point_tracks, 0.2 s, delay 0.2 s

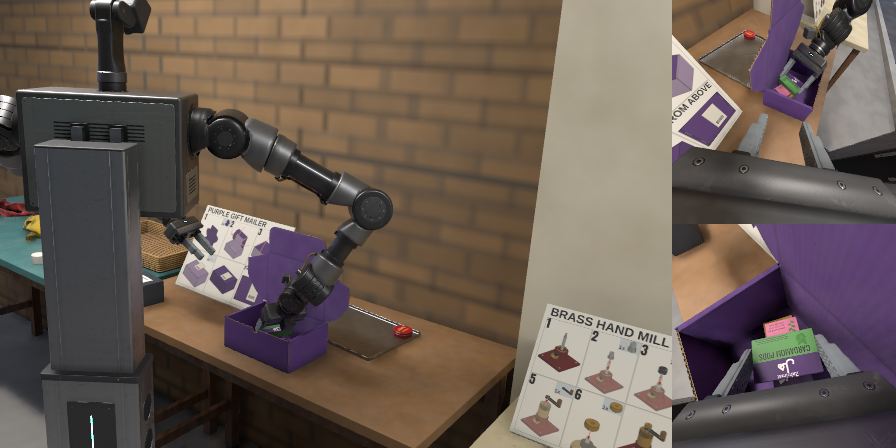R -173 287 1737, -36 52 77, 88 -8 46, 83. L -382 84 1813, 69 71 -15, -41 21 -89, 45. Base. Camera 787, 5 -97 -25
0: (286.0, 307.7, 1.644)
1: (256.0, 328.6, 1.713)
2: (290.1, 322.7, 1.761)
10: (177.5, 222.9, 1.831)
11: (197.5, 254.8, 1.784)
12: (210.9, 249.1, 1.842)
base: (0.000, 0.000, 0.000)

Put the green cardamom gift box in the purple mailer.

0: (286.1, 307.7, 1.644)
1: (253.5, 329.1, 1.710)
2: (292.6, 322.3, 1.764)
10: (177.5, 222.9, 1.831)
11: (197.6, 254.8, 1.784)
12: (210.9, 249.1, 1.842)
